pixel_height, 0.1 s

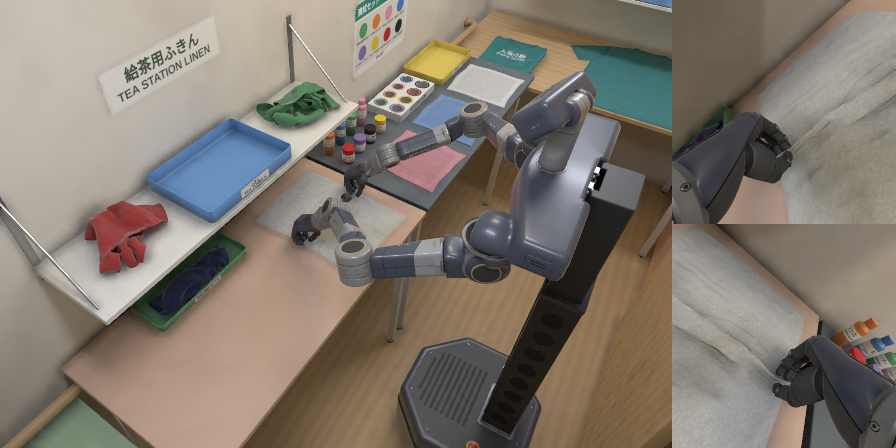R 70 1264 1378, 0 100 0, -82 0 57, 11, tips 15 33 125, 21 58 126, 4 59 125, -13 59 121, -28 61 109. L -84 1266 1151, -1 100 0, 82 0 -57, 0, tips 17 -44 120, 21 -58 124, 4 -59 123, -12 -59 121, -27 -61 110. Base. Camera 1279, 0 72 69, 100 0 0

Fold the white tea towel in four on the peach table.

R353192012500500500489t500507499i500494500m500495500r500495500l500496501 L308239011500500500500t500488495i500509497m500503499r500501500l500501500 B500500500
